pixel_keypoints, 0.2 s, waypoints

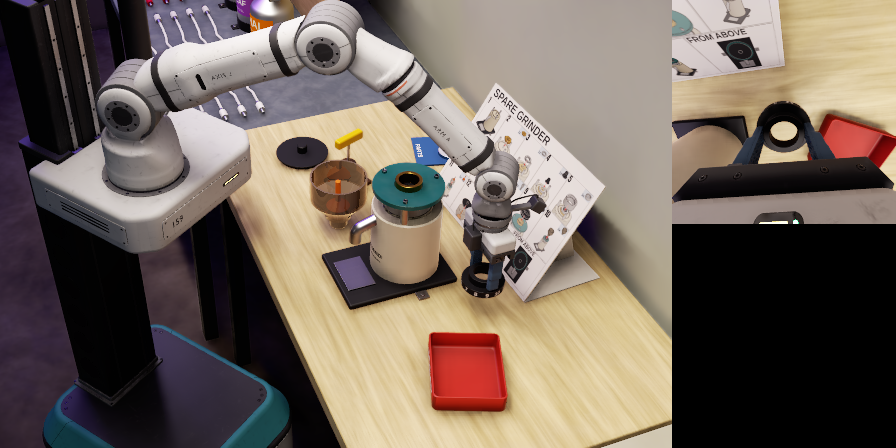R 276 90 1814, 0 76 65, 36 60 -71, 56. Base. Camera 1343, 0 -76 -64

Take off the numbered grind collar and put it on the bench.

R651527516636580514653616517 B500500500
